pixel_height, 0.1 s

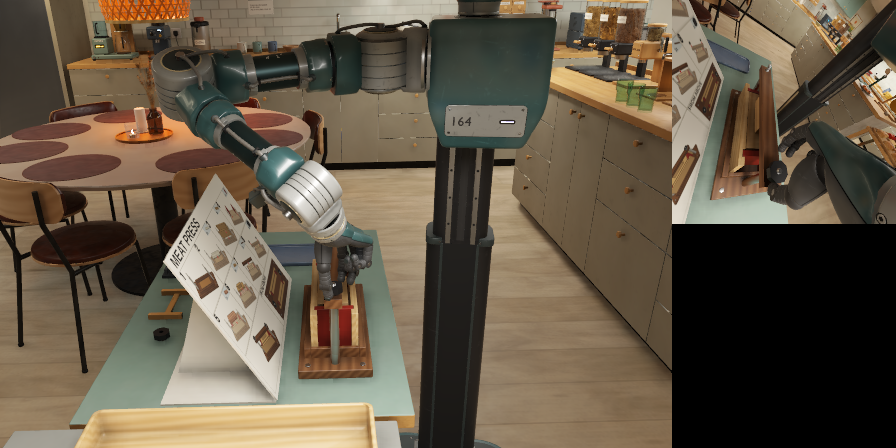R -6 459 842, 0 100 0, 48 0 88, 46, tips 15 16 124, 23 76 126, 6 77 125, -9 40 66, -21 39 59. Base. Camera 622, -1 38 92, 100 2 0

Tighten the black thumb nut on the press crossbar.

R333278163500500500498t500502500i500500500m500501500r500500500l500500500 B500500500
